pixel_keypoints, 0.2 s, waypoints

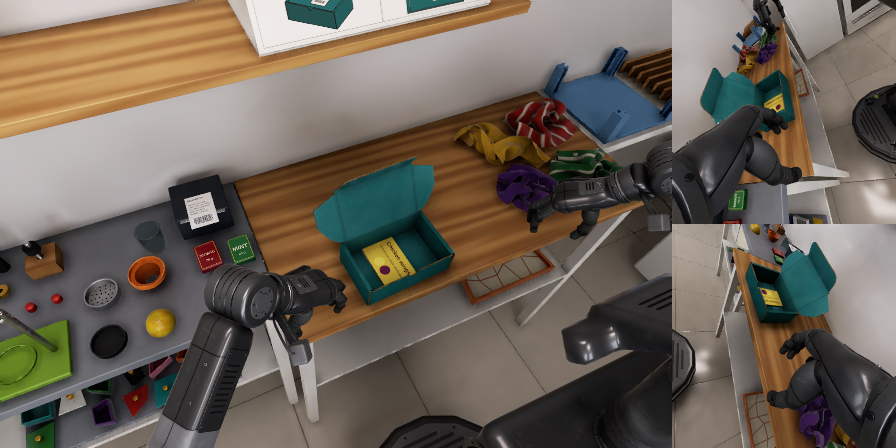R 441 11 856, -2 59 81, -95 -25 17, 62, tips 15 8 124, 24 85 125, 6 85 125, -9 40 65, -21 39 60. L -34 162 738, -1 59 81, -78 50 -38, 65, tips 15 -7 125, 24 -87 125, 6 -87 125, -10 -40 66, -22 -39 60. Base. Camera 833, 1 -59 -81

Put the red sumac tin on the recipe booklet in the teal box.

R745448498738515498693499499t500500500i500500500m500500500r500500500l500500500 L477590499458662498499617501t500500500i500499500m500500500r500500501l500500501 B501538488
